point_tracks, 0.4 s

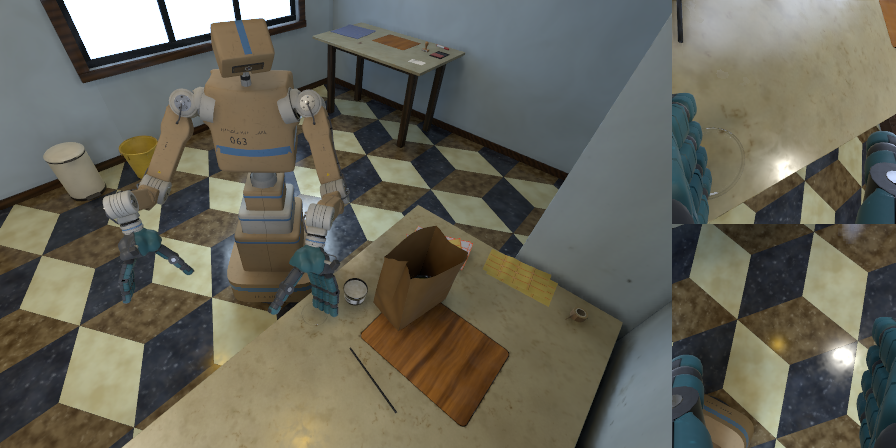R -588 182 1104, 22 91 36, -90 33 -28, 156, tips 0 -96 181, 43 93 184, 14 93 184, -14 93 184, -43 93 184. L -98 239 984, -20 98 0, -72 -14 -68, 156, tips 0 97 180, 43 -92 184, 14 -92 184, -14 -92 184, -43 -92 184. Camera 972, 3 -71 -71
0: (141.2, 246.1, 1.060)
1: (184.3, 268.2, 1.128)
2: (128.2, 288.5, 1.079)
3: (0.000, -0.096, 0.181)
4: (0.043, 0.093, 0.184)
5: (0.014, 0.093, 0.184)
6: (-0.014, 0.093, 0.184)
7: (-0.043, 0.093, 0.184)
10: (309.7, 264.2, 0.984)
11: (276.5, 304.8, 0.924)
12: (324.0, 303.6, 1.044)
13: (0.000, 0.097, 0.180)
14: (0.043, -0.092, 0.184)
15: (0.014, -0.092, 0.184)
16: (-0.014, -0.092, 0.184)
17: (-0.043, -0.092, 0.184)

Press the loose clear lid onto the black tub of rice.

0: (141.2, 246.0, 1.060)
1: (184.3, 268.2, 1.128)
2: (128.1, 288.3, 1.079)
10: (311.2, 262.4, 0.992)
11: (278.4, 302.6, 0.932)
12: (325.2, 301.6, 1.052)
14: (0.043, -0.093, 0.183)
15: (0.014, -0.093, 0.183)
16: (-0.014, -0.093, 0.183)
17: (-0.043, -0.097, 0.182)
